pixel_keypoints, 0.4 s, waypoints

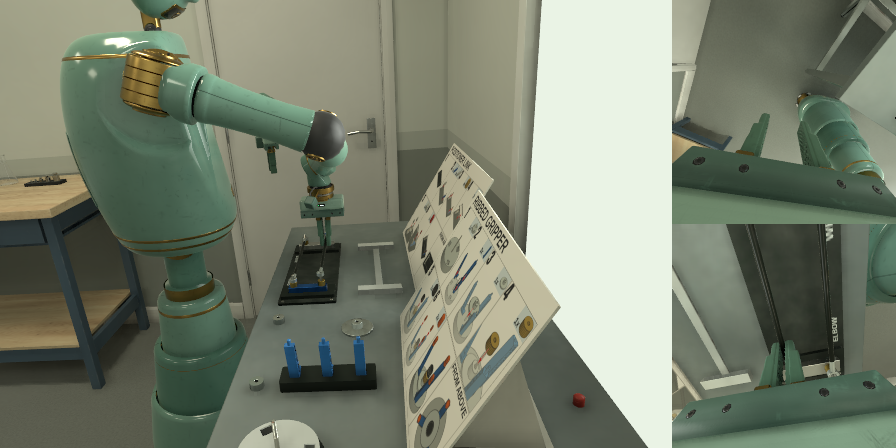R -28 45 1236, 8 94 33, -100 6 7, 6. L -219 -192 1608, 8 94 33, 26 30 -92, 40. Base. Camera 508, -8 -94 -33

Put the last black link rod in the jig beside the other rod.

R485464503492528503486529503 L432364500437419500435413500
